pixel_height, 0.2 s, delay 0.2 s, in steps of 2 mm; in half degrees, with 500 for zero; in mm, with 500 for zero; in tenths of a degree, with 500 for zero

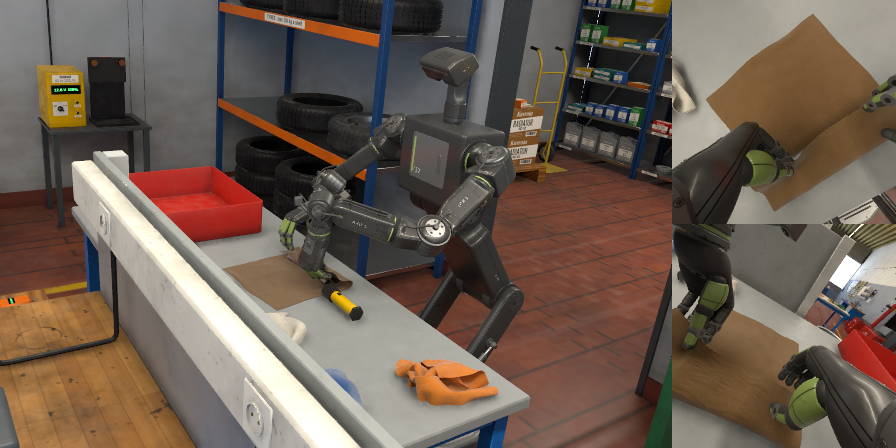R -52 770 1817, -6 97 -24, -83 -19 -52, 32, tips 15 23 124, 21 71 125, 4 70 125, -13 71 122, -28 73 109. L 24 778 1681, 47 73 49, 63 -67 39, 0, tips 14 -43 126, 21 -53 126, 4 -50 126, -13 -47 122, -28 -49 109. Base. Camera 1670, 3 36 93, 100 -8 0

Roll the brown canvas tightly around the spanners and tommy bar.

R302244449493500510513t500493500i500506500m500507500r500507500l501506500 L321269446t502477492i499515494m501507496r500500500l500500500 B500500500
